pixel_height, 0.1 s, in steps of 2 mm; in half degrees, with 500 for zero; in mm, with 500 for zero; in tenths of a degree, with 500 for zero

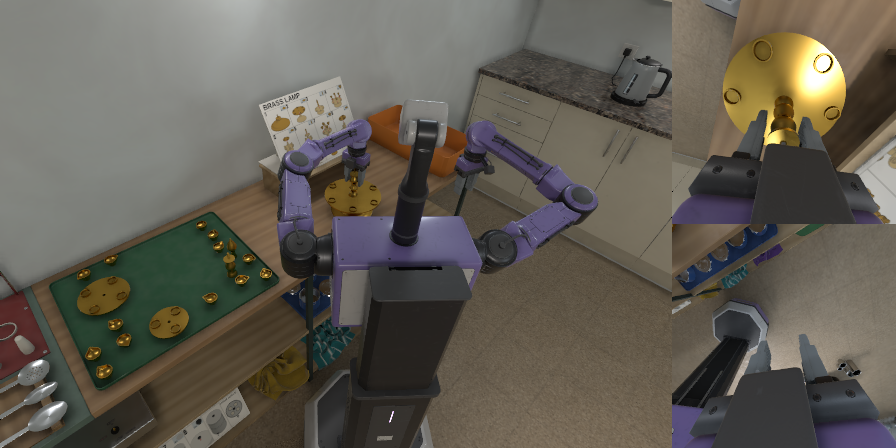R 473 804 1102, 0 100 0, 88 0 47, 42. L 104 885 1244, 0 100 1, -85 0 53, 46. Base. Camera 1832, 3 67 74, 100 -4 0

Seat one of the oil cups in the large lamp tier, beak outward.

R463187515 L354176482500500500500
